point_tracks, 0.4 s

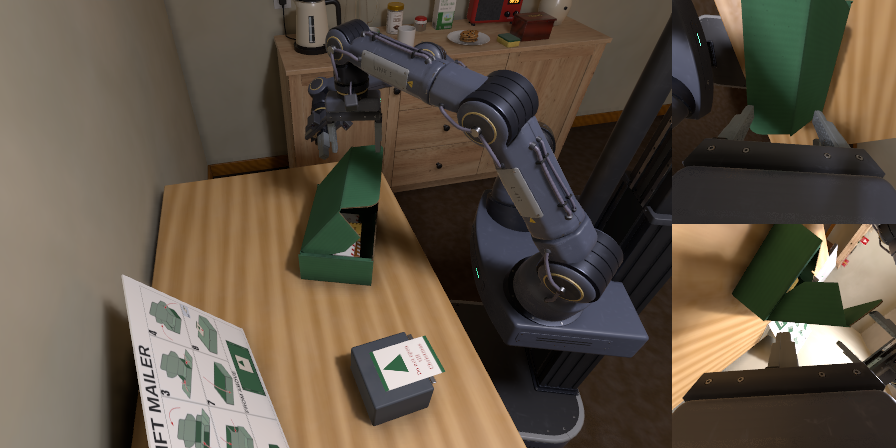R -32 -189 1107, 3 88 -47, 65 -37 -66, 0. L 45 -174 920, 9 74 66, -99 -2 16, 85. Base. Camera 758, -1 -73 -68
0: (322.1, 118.5, 1.163)
1: (320.6, 154.5, 1.113)
2: (325.3, 150.9, 1.100)
10: (351.7, 93.7, 0.841)
11: (331.9, 145.2, 0.928)
12: (378.9, 144.6, 0.912)
base: (0.000, 0.000, 0.000)

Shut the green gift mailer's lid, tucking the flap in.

0: (315.5, 121.2, 1.139)
1: (309.8, 162.3, 1.115)
2: (316.8, 161.8, 1.109)
10: (351.5, 94.5, 0.839)
11: (331.7, 145.8, 0.927)
12: (378.8, 145.2, 0.911)
